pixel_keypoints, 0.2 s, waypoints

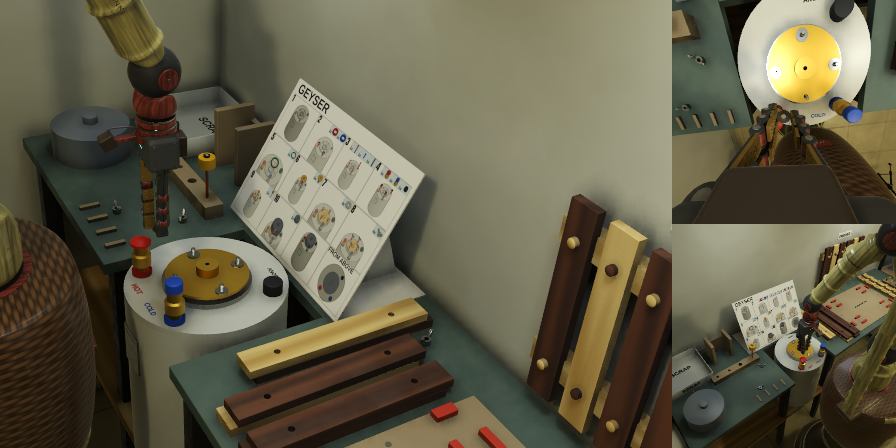R -303 -5 1553, -8 84 54, 43 52 -74, 20. Base. Camera 986, 7 -84 -54

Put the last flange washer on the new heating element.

R335431487333515486340532488 B500500500
